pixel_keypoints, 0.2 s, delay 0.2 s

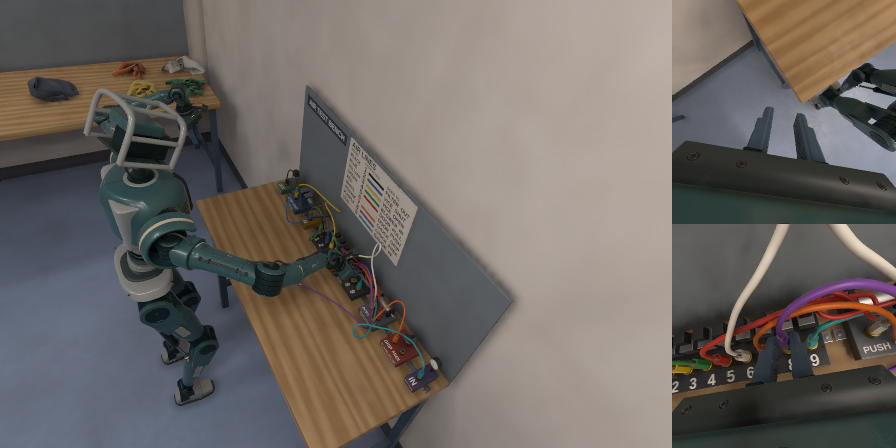R 70 184 1589, 51 32 80, 48 67 -57, 16. L -598 -365 1763, 15 76 63, -28 65 -71, 27. Base. Camera 1344, 13 -70 -70

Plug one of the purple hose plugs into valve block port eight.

R501563512516571508518577514 L351334500358377500364368500
